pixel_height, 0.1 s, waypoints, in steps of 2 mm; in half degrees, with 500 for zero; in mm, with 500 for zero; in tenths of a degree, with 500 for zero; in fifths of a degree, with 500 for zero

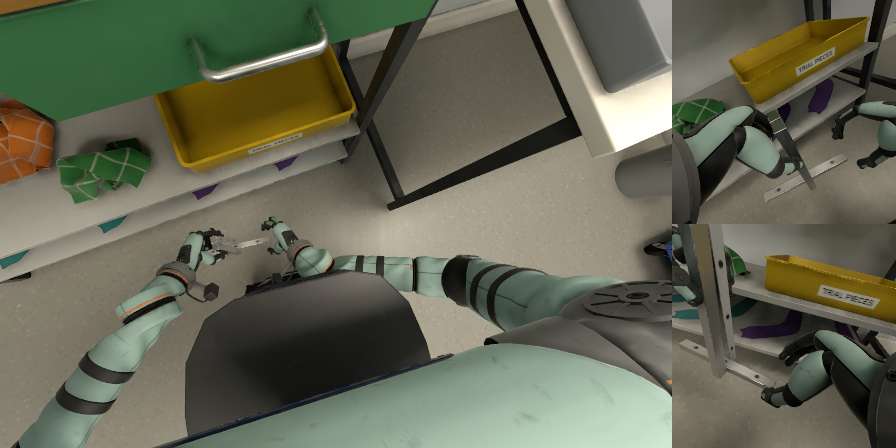R -84 707 20, -53 84 -12, -23 0 97, 45, tips 13 11 104, 18 68 105, 3 68 105. L -178 630 4, 43 90 6, 28 -7 -96, 17, tips 13 -19 105, 13 -60 105, 5 -38 53. Base. Head -15 55. Camera 1010, 13 99 9, 99 -13 0

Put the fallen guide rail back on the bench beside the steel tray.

R267238151500500500501t500498501i500501501m500500500 L220244191499500500484t504466486i505534485m500500500 B500499500 E504500
